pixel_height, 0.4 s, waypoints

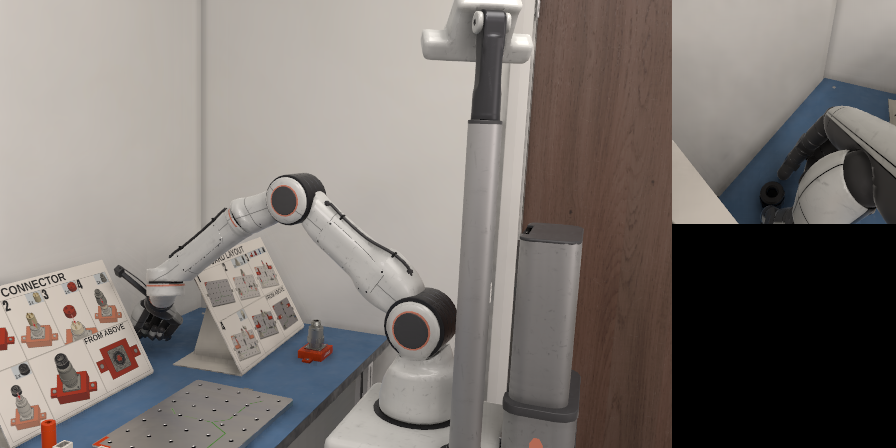R -518 585 1655, -53 84 9, 16 -1 99, 22, tips 22 36 177, 22 96 179, 9 62 105, -14 57 94, -30 55 85. Base. Camera 614, 0 15 99, 100 -3 0

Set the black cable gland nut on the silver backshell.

R129343022500500501479t500508499i500489499m500500500r500500500l501500500 B500500500
